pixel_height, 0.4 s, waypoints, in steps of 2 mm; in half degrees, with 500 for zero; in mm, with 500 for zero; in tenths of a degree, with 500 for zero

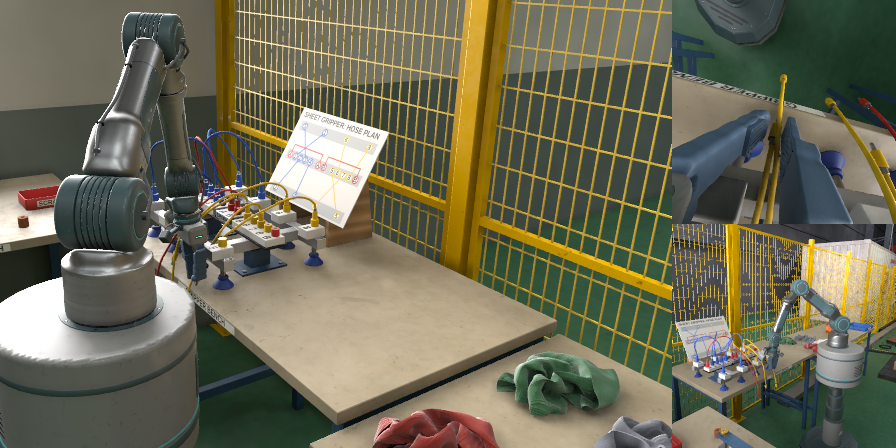R -330 715 1558, 6 100 7, -59 -2 81, 19. Base. Camera 1599, 1 34 94, 100 -4 0

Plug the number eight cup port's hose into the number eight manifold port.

R193273442500500500500 B500500500
